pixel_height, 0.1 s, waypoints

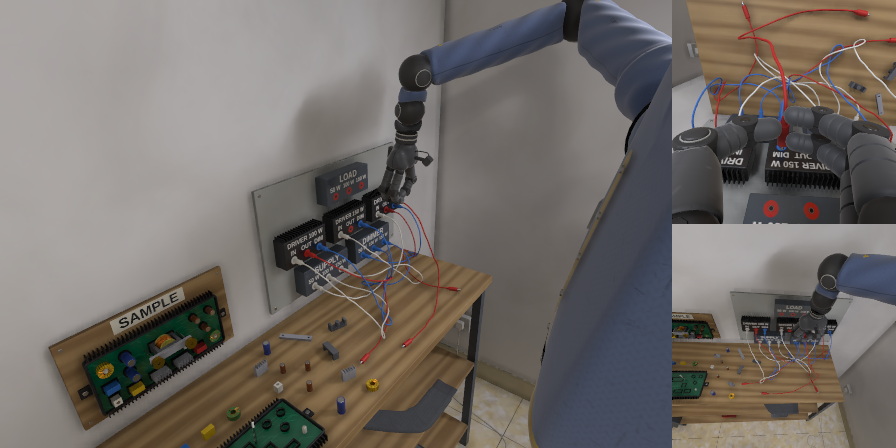R 160 421 1113, -10 99 10, -65 1 -76, 3, tips 0 -14 160, 15 9 161, -15 13 161. Base. Camera 750, -2 40 92, 100 6 0

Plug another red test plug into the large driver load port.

R385215280504500504497t500522484i500483488m500479487 B500500500
